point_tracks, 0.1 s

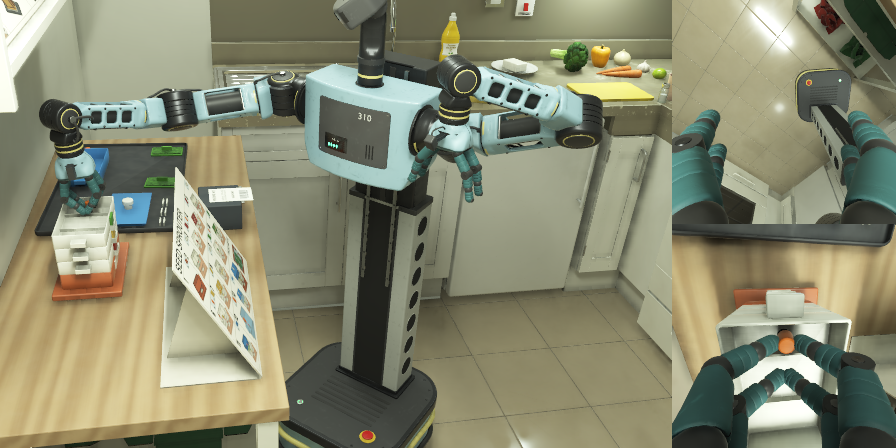R -578 -42 1605, 6 86 51, 98 -14 12, 10, tips 19 -11 130, 19 15 130, -19 5 130, -19 -5 130. L 219 -83 1399, -4 87 49, -79 -33 52, 112, tips 19 66 131, 19 -66 131, -19 -66 131, -19 66 131. Base. Camera 927, 4 -87 -49
0: (71.8, 157.6, 1.544)
1: (78.4, 205.6, 1.604)
2: (91.5, 203.8, 1.607)
3: (0.019, -0.011, 0.130)
4: (0.019, 0.015, 0.130)
5: (-0.019, 0.005, 0.130)
6: (-0.019, -0.005, 0.130)
10: (451.3, 125.8, 1.340)
11: (416.3, 172.2, 1.433)
12: (473.1, 191.8, 1.364)
13: (0.019, 0.066, 0.131)
14: (0.019, -0.066, 0.131)
15: (-0.019, -0.066, 0.131)
16: (-0.019, 0.066, 0.131)
base: (0.000, 0.000, 0.000)

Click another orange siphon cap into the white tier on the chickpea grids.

0: (72.1, 159.3, 1.546)
1: (80.8, 206.9, 1.606)
2: (89.7, 205.7, 1.609)
3: (0.019, 0.003, 0.124)
4: (0.019, -0.010, 0.118)
5: (-0.019, -0.015, 0.118)
6: (-0.019, 0.015, 0.118)
